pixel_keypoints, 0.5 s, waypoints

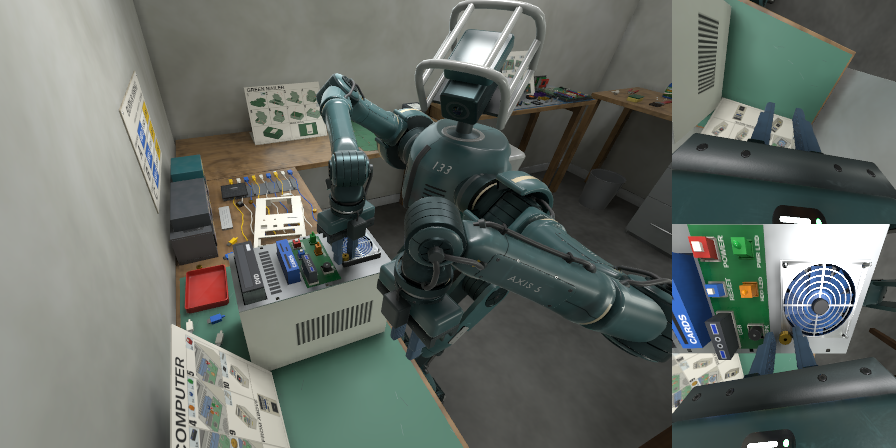R 19 67 716, -2 79 61, 82 -33 46, 25. L 104 174 490, -2 79 61, 49 54 -69, 27. Base. Camera 759, 2 -80 -60

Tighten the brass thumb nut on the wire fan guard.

R510477500508553493507536506 L582591500 B500500500
